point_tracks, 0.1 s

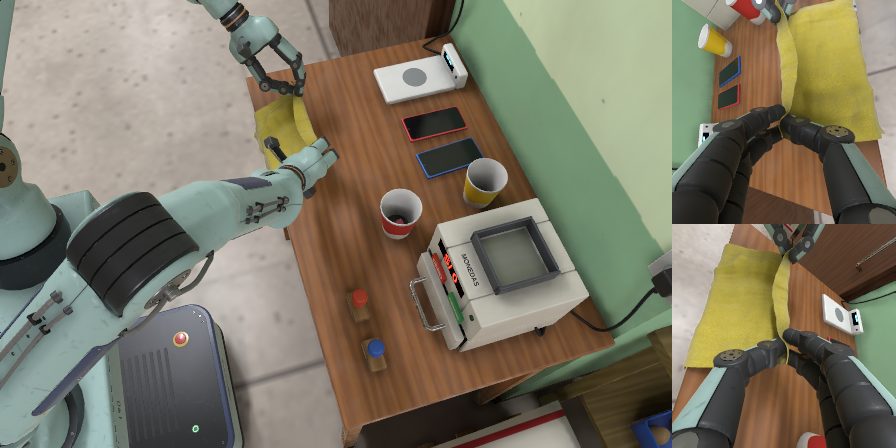R -42 -144 1117, 23 -37 90, 80 -46 -39, 0, tips 0 -6 177, 15 7 179, -15 7 178. L -95 -308 1197, 60 64 48, -80 46 39, 0, tips 0 5 176, 15 -7 179, -15 -7 179. Camera 1878, 1 -45 -89
0: (298.6, 170.5, 1.009)
1: (311.3, 156.9, 1.121)
2: (318.7, 152.0, 1.113)
3: (0.000, -0.006, 0.177)
4: (0.015, 0.007, 0.179)
5: (-0.015, 0.007, 0.178)
10: (256.9, 44.1, 1.139)
11: (289.4, 89.0, 1.201)
12: (296.2, 84.1, 1.193)
13: (0.000, 0.005, 0.176)
14: (0.015, -0.007, 0.179)
15: (-0.015, -0.007, 0.179)

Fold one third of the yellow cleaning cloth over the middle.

0: (318.2, 172.1, 1.033)
1: (328.0, 158.8, 1.146)
2: (335.4, 154.2, 1.138)
3: (0.000, 0.017, 0.164)
4: (0.015, -0.013, 0.169)
5: (-0.015, -0.010, 0.170)
10: (274.7, 47.9, 1.162)
11: (304.8, 92.1, 1.226)
12: (311.6, 87.4, 1.218)
13: (0.000, -0.017, 0.164)
14: (0.015, 0.012, 0.169)
15: (-0.015, 0.012, 0.169)
